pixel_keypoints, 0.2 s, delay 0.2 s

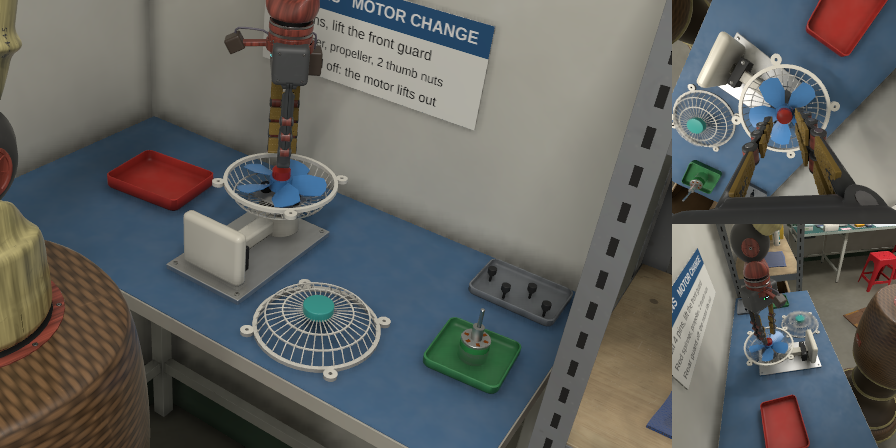R -82 -118 1286, -9 84 54, -10 -54 83, 37. Base. Camera 1565, 9 -84 -54

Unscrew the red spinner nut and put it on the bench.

R450288505 B500500500
